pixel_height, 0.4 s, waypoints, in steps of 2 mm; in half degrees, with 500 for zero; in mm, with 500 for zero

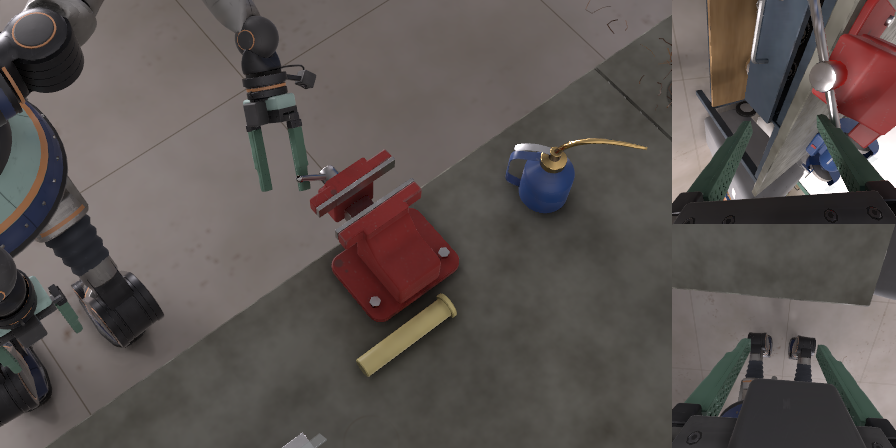R -417 1233 444, 0 100 0, -80 0 -60, 80. L -122 1387 763, 16 60 -78, 72 -61 -33, 78. Camera 2232, -3 90 45, 100 3 0

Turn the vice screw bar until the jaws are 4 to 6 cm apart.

R043343500500500500500 L329150427499501498502
